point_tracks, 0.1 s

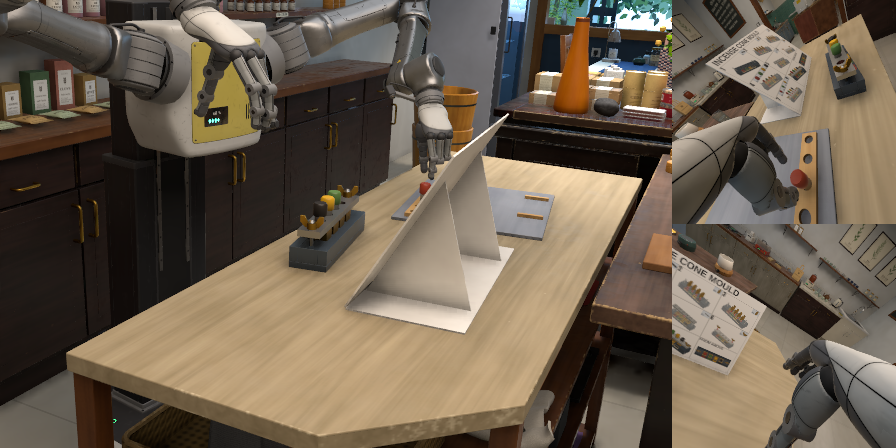R -142 -157 1088, -5 95 31, 81 21 -54, 104, tips 9 -10 133, 25 112 135, 6 113 135, -11 113 131. L 207 -122 1732, -5 95 31, -23 -31 92, 22, tips 14 -25 134, 16 -77 136, 6 -47 80, -11 -43 71. Base. Camera 1337, 4 -95 -31
0: (235.2, 25.4, 1.051)
1: (203.2, 106.6, 1.121)
2: (268.1, 118.6, 1.055)
3: (0.009, -0.010, 0.133)
4: (0.025, 0.112, 0.135)
5: (0.006, 0.113, 0.135)
6: (-0.011, 0.113, 0.131)
10: (431.0, 116.2, 1.695)
11: (423.4, 166.7, 1.751)
12: (429.7, 171.2, 1.713)
13: (0.014, -0.025, 0.134)
14: (0.016, -0.077, 0.136)
15: (0.006, -0.047, 0.080)
16: (-0.011, -0.043, 0.071)
base: (0.000, 0.000, 0.000)

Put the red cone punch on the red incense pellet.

0: (235.4, 25.4, 1.051)
1: (203.2, 106.7, 1.121)
2: (268.2, 118.7, 1.055)
5: (0.007, 0.113, 0.135)
10: (429.9, 120.7, 1.696)
11: (422.4, 171.1, 1.751)
12: (428.6, 175.6, 1.713)
14: (0.016, -0.076, 0.136)
